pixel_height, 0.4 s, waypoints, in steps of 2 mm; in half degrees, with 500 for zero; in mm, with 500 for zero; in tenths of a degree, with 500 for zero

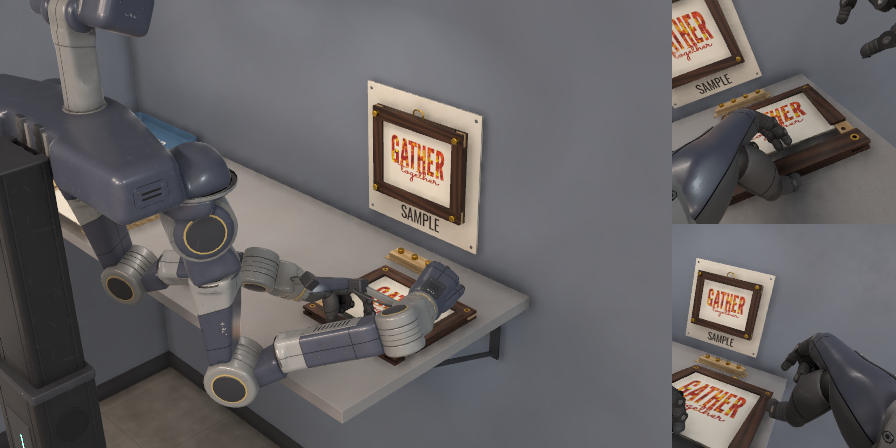R 143 901 1469, 6 68 73, 58 -62 53, 27, tips 15 17 124, 15 76 125, 6 43 74, -10 40 66, -21 39 60. L 14 1019 1541, 42 90 -12, -70 24 -67, 39, tips 15 -20 125, 24 -73 126, 7 -74 125, -10 -40 64, -22 -40 58. Base. Camera 1964, -1 46 89, 100 3 0

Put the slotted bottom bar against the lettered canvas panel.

R429291531500500500499t501500500i500500500m500500499r500500500l500500500 L365321472500500500499t500499500i500500500m500500500r500500502l501500501 B500500500
